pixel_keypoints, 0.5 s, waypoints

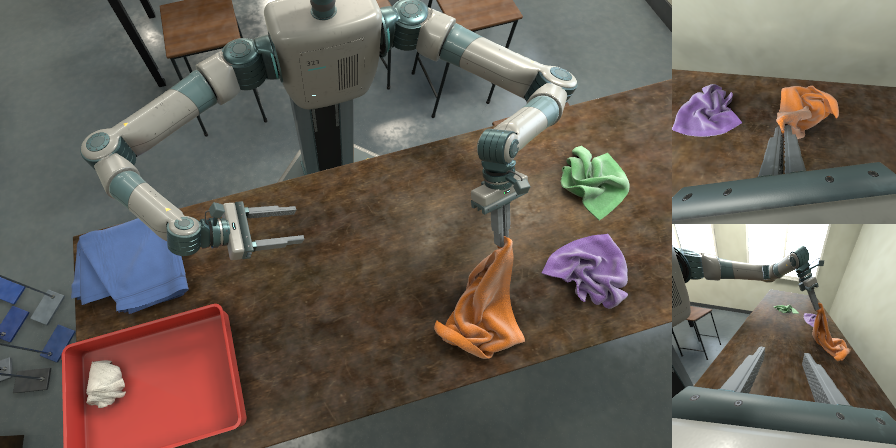R -103 3 1068, 91 -9 41, 27 88 -40, 70. L 415 40 1089, 24 81 53, -88 41 -24, 4. Base. Camera 1238, -4 -40 -91

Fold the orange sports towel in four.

R410507500 L662417428659488432663483433 B500500500
